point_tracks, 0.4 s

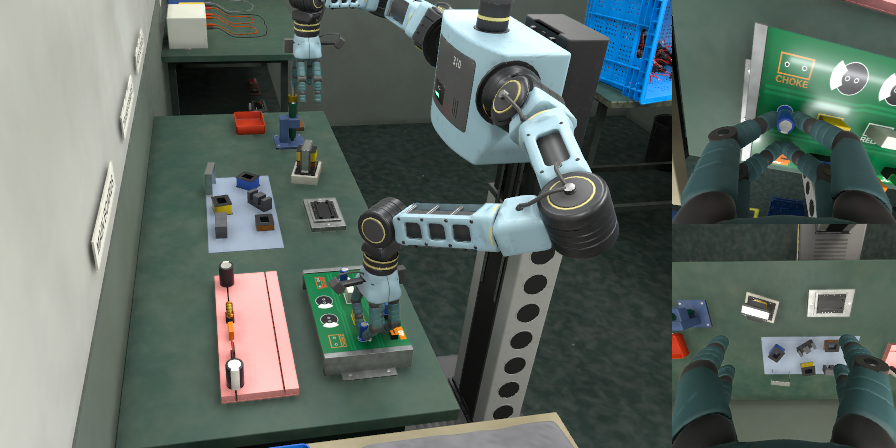R -73 -330 1582, -4 85 52, 19 52 -83, 112, tips 19 -66 131, 19 66 131, -19 66 131, -19 -66 131. L 67 187 1167, -5 86 51, -39 -49 78, 9, tips 19 14 130, 19 -11 130, -19 -6 129, -19 4 129. Base. Camera 826, 4 -85 -52
0: (305.8, 38.9, 1.520)
1: (301.1, 79.0, 1.637)
2: (309.1, 97.7, 1.527)
3: (0.019, -0.066, 0.131)
4: (0.019, 0.066, 0.131)
5: (-0.019, 0.066, 0.131)
6: (-0.019, -0.066, 0.131)
10: (378.1, 272.0, 1.106)
11: (369.0, 321.7, 1.178)
12: (375.9, 331.6, 1.156)
13: (0.019, 0.014, 0.130)
14: (0.019, -0.011, 0.130)
15: (-0.019, -0.006, 0.129)
16: (-0.019, 0.004, 0.129)
base: (0.000, 0.000, 0.000)

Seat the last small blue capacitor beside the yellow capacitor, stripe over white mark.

0: (305.6, 38.8, 1.519)
1: (301.0, 79.0, 1.637)
2: (309.1, 97.6, 1.527)
10: (377.5, 278.9, 1.111)
11: (369.9, 329.2, 1.181)
12: (374.7, 336.1, 1.165)
13: (0.019, -0.004, 0.121)
14: (0.019, 0.015, 0.114)
15: (-0.019, 0.018, 0.114)
16: (-0.019, -0.020, 0.113)
